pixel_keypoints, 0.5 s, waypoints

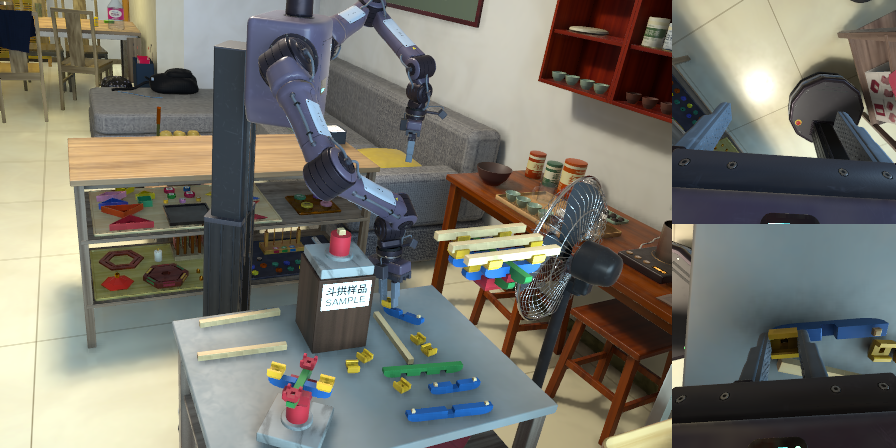R 143 206 1580, 2 95 30, 72 19 -66, 27. L 245 -236 1965, -10 91 41, -14 39 -91, 110. Base. Camera 854, 10 -91 -41

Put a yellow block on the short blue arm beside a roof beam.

R552558502549619497555621508 L577341500 B500500500
